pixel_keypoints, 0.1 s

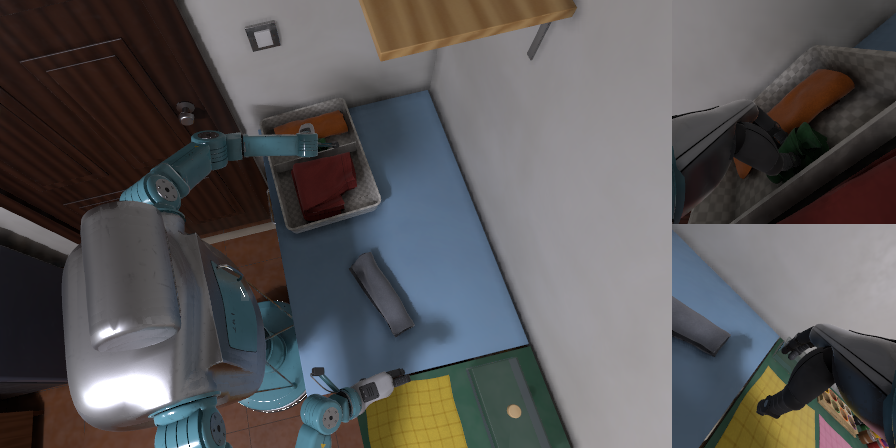R 121 391 1001, 33 27 91, 89 -41 -20, 80, tips 15 -1 124, 21 94 126, 4 94 125. L -82 -280 1430, 10 30 95, 28 91 -31, 7, tips 16 -28 125, 21 -52 126, 2 -49 126. Base. Camera 2044, -7 -37 -93

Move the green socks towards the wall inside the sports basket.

R536740500t500500500i500500500m500500500 L470356502476383504475376501t502467488i498521490m503510494 B500500500
